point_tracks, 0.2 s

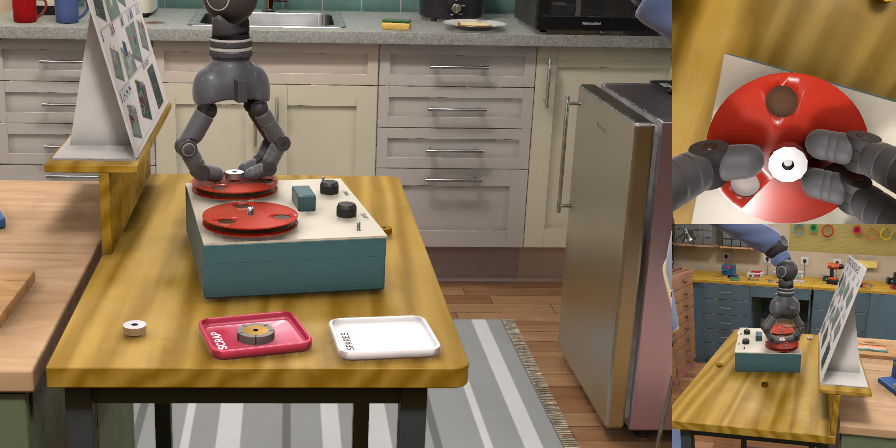R -150 -65 1628, -1 96 30, 92 -11 39, 27, tips 0 -26 159, 15 24 160, -15 24 160. Base. Camera 512, 2 -96 -29
0: (230.5, 96.6, 1.593)
1: (216.0, 179.7, 1.619)
2: (247.0, 176.8, 1.638)
3: (0.000, -0.026, 0.159)
4: (0.015, 0.024, 0.160)
5: (-0.015, 0.024, 0.160)
base: (0.000, 0.000, 0.000)

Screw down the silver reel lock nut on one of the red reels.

0: (231.7, 96.3, 1.592)
1: (220.5, 181.1, 1.609)
2: (243.4, 175.2, 1.645)
5: (-0.015, 0.025, 0.160)
